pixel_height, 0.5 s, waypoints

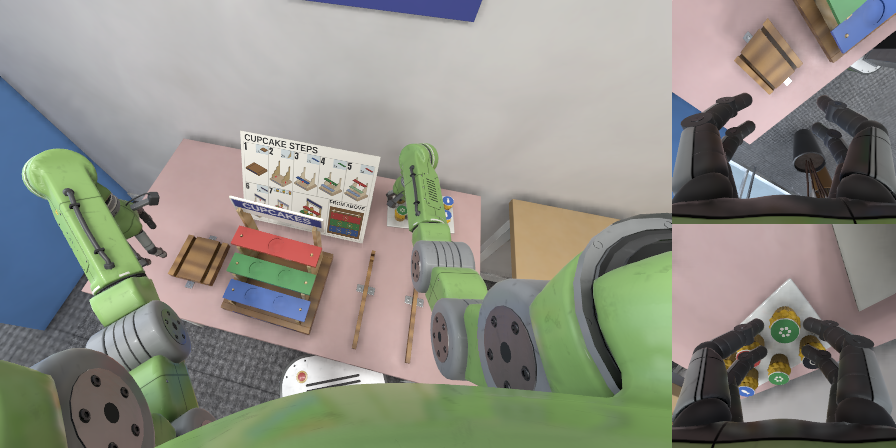R 224 815 506, 7 100 6, -69 0 72, 43, tips 18 -29 147, 18 29 147, -18 29 147, -18 -29 147. L -442 627 291, 0 100 0, 53 0 -85, 71, tips 18 44 146, 18 -43 146, -18 -44 147, -18 44 146. Base. Camera 892, 0 88 48, 100 0 0

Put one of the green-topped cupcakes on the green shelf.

R400213034500499501497t500502500i500497500m500497500r500502500 L148241265500500500501t500500500i500499500m500500500r500500500 B500500500
